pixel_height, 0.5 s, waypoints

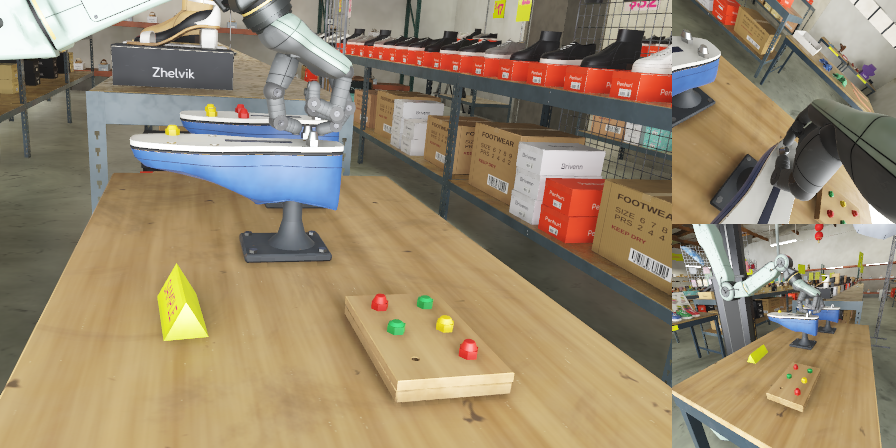R -29 134 858, -1 100 -1, 94 1 33, 8, tips 23 37 128, 24 76 131, 8 52 81, -13 49 71. Base. Camera 297, 2 29 96, 100 -6 0

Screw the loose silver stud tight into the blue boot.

R309136163502420500499t500500500i500500500m500500508r500499507
